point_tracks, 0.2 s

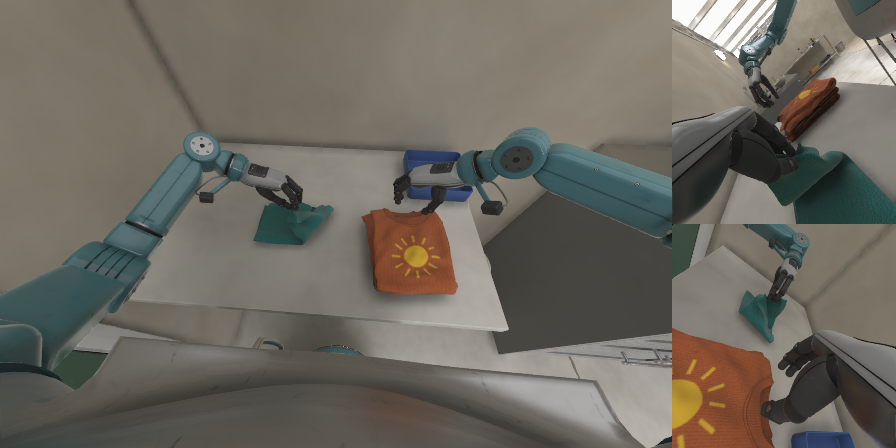R 184 -47 537, -7 52 85, -87 -45 21, 50, tips 15 14 125, 21 80 126, 4 79 126. L -117 -50 582, 37 54 75, -93 15 35, 2, tips 16 -41 123, 21 -59 126, 5 -57 125. Base. Head 5 56. Camera 1402, 0 -56 -83
0: (433.6, 166.3, 0.435)
1: (425.5, 209.8, 0.529)
2: (398.1, 197.1, 0.544)
3: (0.015, 0.014, 0.125)
4: (0.021, 0.080, 0.126)
5: (0.004, 0.079, 0.126)
10: (261.4, 170.8, 0.492)
11: (286.4, 204.7, 0.586)
12: (293.6, 203.2, 0.578)
13: (0.016, -0.041, 0.123)
14: (0.021, -0.059, 0.126)
15: (0.005, -0.057, 0.125)
base: (0.000, 0.000, 0.000)
head: (0.080, 0.980)

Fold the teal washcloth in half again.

0: (433.6, 166.3, 0.435)
1: (425.6, 209.8, 0.529)
2: (398.0, 197.1, 0.544)
5: (0.004, 0.078, 0.126)
10: (248.7, 175.8, 0.508)
11: (278.6, 207.4, 0.598)
12: (284.6, 205.7, 0.590)
13: (0.018, -0.063, 0.113)
14: (0.020, -0.041, 0.119)
15: (0.005, -0.049, 0.121)
head: (0.079, 0.980)
